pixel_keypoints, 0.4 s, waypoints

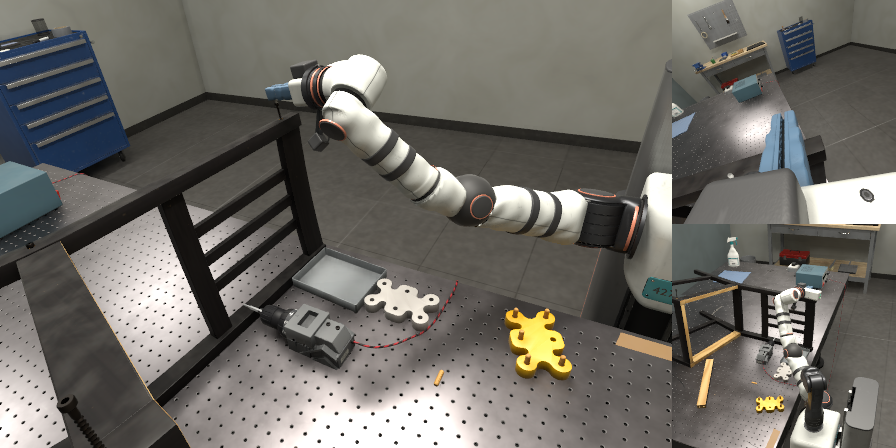R -111 -237 804, -70 -15 70, 67 -48 57, 3. Camera 627, -10 -82 -56

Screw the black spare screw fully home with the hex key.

R480301500435309506442304501
